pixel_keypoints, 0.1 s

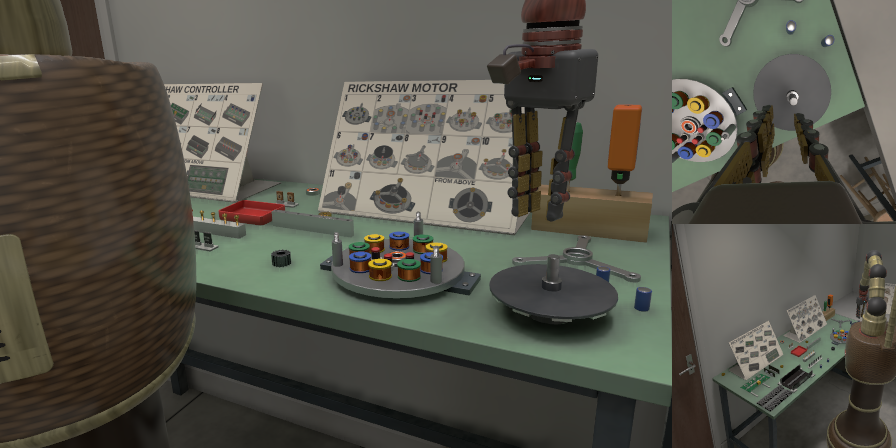R 255 -29 685, 5 95 32, 59 23 -77, 27. Base. Camera 361, -5 -95 -32

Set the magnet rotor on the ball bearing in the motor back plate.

R724353501702490502733504498 B500500500
